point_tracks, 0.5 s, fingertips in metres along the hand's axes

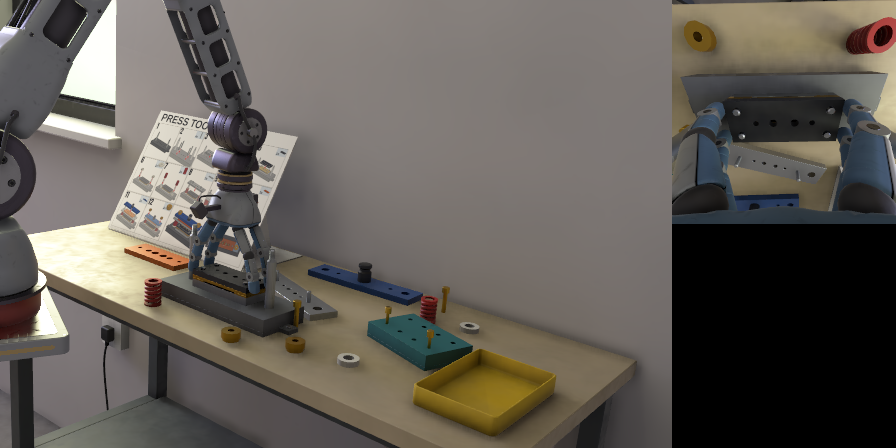R -183 84 1391, -8 97 25, -78 -21 58, 126, tips 18 -74 147, 18 74 147, -18 73 147, -18 -74 147. Camera 1308, 8 -97 -25
0: (232.8, 204.3, 1.362)
1: (260.3, 282.2, 1.349)
2: (200.7, 261.5, 1.434)
3 thumb: (0.018, -0.074, 0.147)
4 index: (0.018, 0.074, 0.147)
5 middle: (-0.018, 0.073, 0.147)
6 ring: (-0.018, -0.074, 0.147)

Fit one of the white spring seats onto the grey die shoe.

0: (233.0, 197.6, 1.359)
1: (260.6, 275.6, 1.346)
2: (201.1, 255.4, 1.431)
3 thumb: (0.018, -0.077, 0.145)
4 index: (0.018, 0.077, 0.145)
5 middle: (-0.018, 0.077, 0.146)
6 ring: (-0.018, -0.077, 0.145)
